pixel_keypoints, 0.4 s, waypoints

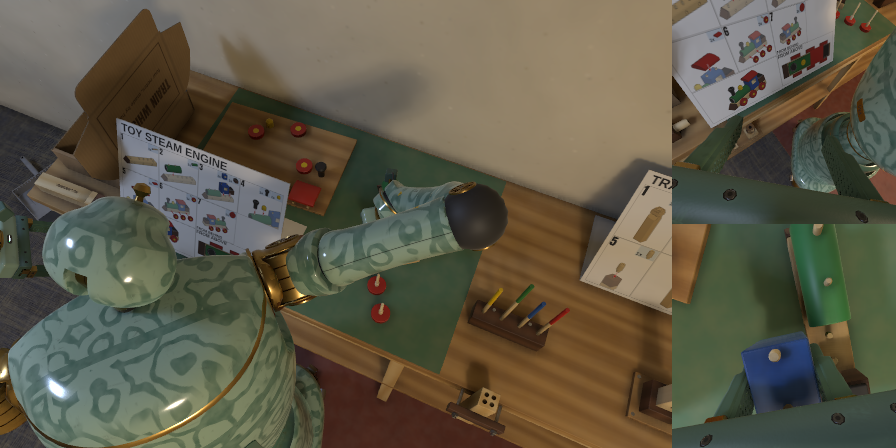R 107 8 1189, -5 23 97, 98 -18 10, 50. L -534 51 1008, 68 10 73, 34 84 -43, 84. Base. Camera 1131, -1 -46 -89

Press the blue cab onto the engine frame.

R560483502540505503564498502 L163530500 B500500500
